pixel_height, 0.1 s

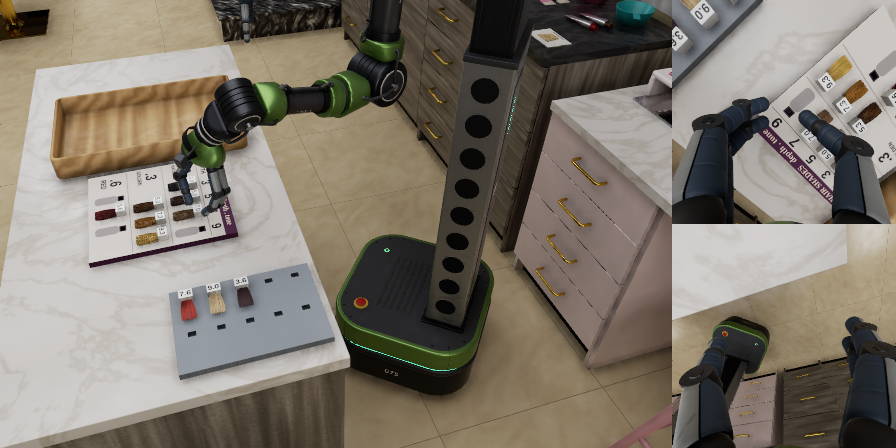R -276 747 1749, -2 100 0, -10 0 99, 126, tips 0 -75 146, 12 74 147, -12 74 147. L -275 745 900, -18 96 -23, -88 -5 48, 32, tips 0 25 145, 12 -24 147, -12 -24 147. Base. Camera 845, 0 67 75, 100 0 0

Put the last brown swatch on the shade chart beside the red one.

R246027098 L205213099500477499501t500500500i500500500m500500500 B500500500
